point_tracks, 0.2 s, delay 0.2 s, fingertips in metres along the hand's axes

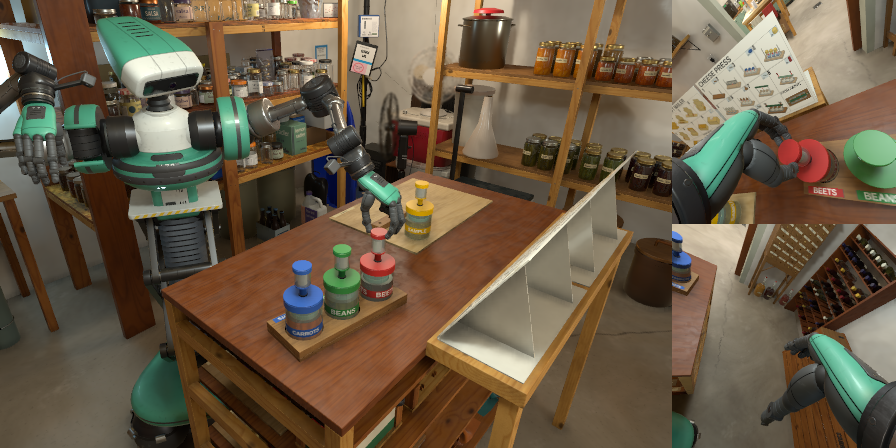R -607 -121 970, -1 89 45, 31 43 -85, 96, tips 15 -12 123, 21 106 124, 4 106 125, -13 107 122, -28 104 102. L 104 15 1048, -1 89 45, -90 -21 39, 33, tips 16 -21 124, 24 -69 125, 7 -69 125, -10 -43 56, -22 -42 51. Base. Camera 686, 0 -89 -45
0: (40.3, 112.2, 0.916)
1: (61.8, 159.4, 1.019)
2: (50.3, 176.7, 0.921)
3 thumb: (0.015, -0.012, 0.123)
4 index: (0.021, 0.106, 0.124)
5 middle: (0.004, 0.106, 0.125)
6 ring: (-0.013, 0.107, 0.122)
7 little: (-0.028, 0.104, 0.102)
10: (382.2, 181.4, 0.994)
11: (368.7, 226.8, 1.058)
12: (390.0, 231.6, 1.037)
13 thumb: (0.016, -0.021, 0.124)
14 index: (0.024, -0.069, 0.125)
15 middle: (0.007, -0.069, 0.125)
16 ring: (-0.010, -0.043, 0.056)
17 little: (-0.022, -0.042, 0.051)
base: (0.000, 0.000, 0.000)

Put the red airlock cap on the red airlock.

0: (40.1, 112.2, 0.916)
1: (61.6, 159.4, 1.019)
2: (50.1, 176.7, 0.921)
10: (382.1, 183.5, 0.996)
11: (368.4, 228.6, 1.060)
12: (390.1, 233.6, 1.038)
13 thumb: (0.016, -0.019, 0.124)
14 index: (0.025, -0.071, 0.125)
15 middle: (0.006, -0.070, 0.125)
17 little: (-0.022, -0.041, 0.052)
